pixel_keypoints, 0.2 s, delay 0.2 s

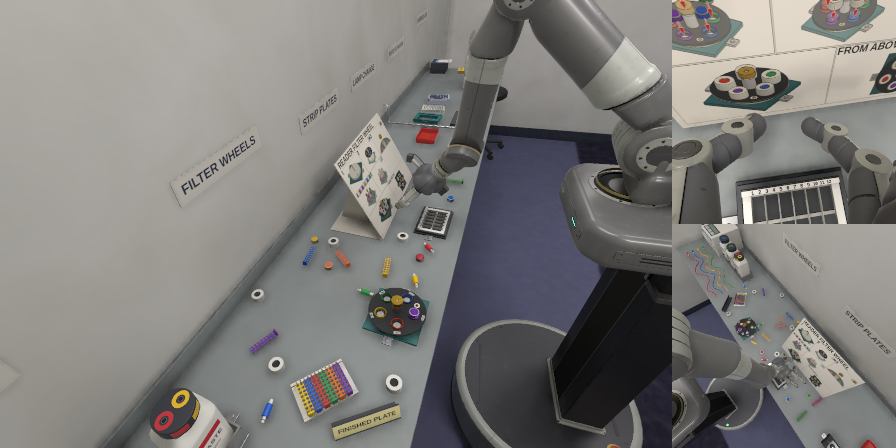R 234 -85 1135, -43 43 79, 56 -56 61, 35, tips 0 -30 176, 30 124 157, 0 28 178, -30 125 157. Camera 744, -9 -78 -62

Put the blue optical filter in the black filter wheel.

R610423539582456536590442539t500500501i500500500m500500500r500500500
